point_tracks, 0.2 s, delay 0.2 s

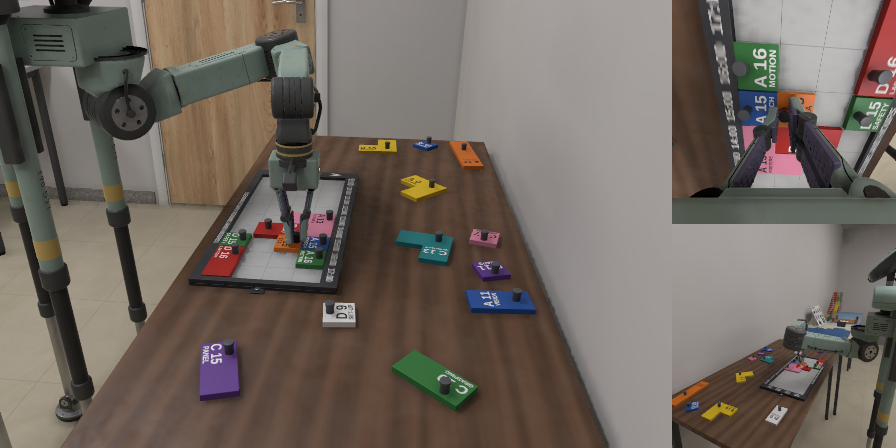R -72 12 1048, 0 90 45, -100 -3 4, 11. Base. Camera 517, 1 -90 -44
0: (293.9, 168.4, 0.995)
1: (304.2, 229.8, 1.048)
2: (287.2, 229.4, 1.049)
base: (0.000, 0.000, 0.000)

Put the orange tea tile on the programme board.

0: (293.6, 169.4, 0.996)
1: (308.3, 230.8, 1.049)
2: (282.5, 230.1, 1.051)
